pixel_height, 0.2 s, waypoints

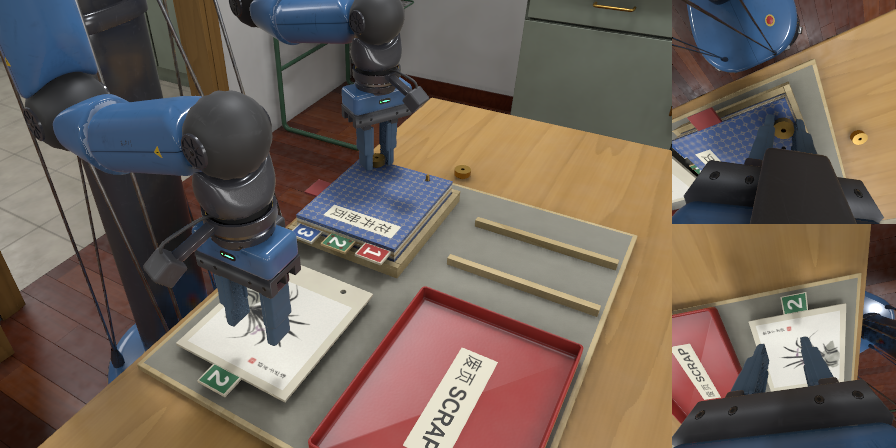R -102 468 459, 0 100 0, -84 0 54, 45. L 46 493 836, 0 100 0, 91 0 42, 27. Base. Camera 558, -2 60 80, 100 4 0

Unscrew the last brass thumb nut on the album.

R256319090499501500500 L375156064500500500510 B500501500
